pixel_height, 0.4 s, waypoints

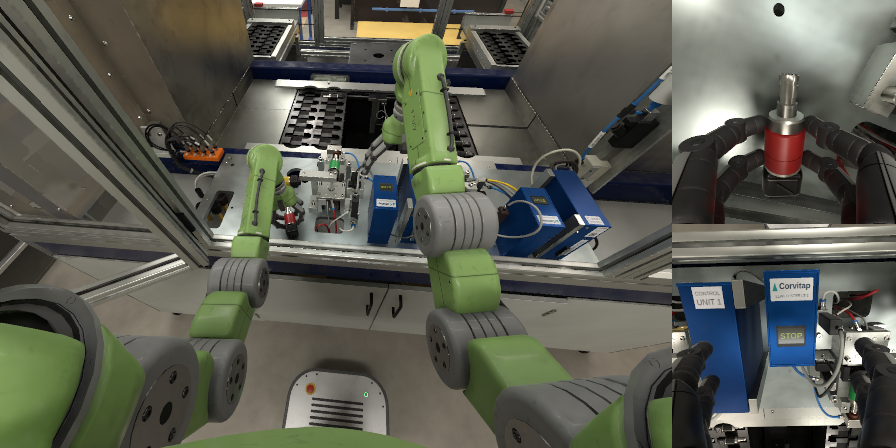R 154 457 509, 0 100 0, -100 0 9, 126, tips 18 -74 147, 18 74 147, -18 74 147, -18 -74 147. L -155 672 495, 10 99 0, 96 -10 27, 31, tips 19 24 146, 18 -23 146, -18 -24 146, -18 24 146. Camera 703, 0 82 58, 100 0 0

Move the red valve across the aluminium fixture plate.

R392167246500500500500 L289220024500500500505t500503501i500497500m500497500r500503500
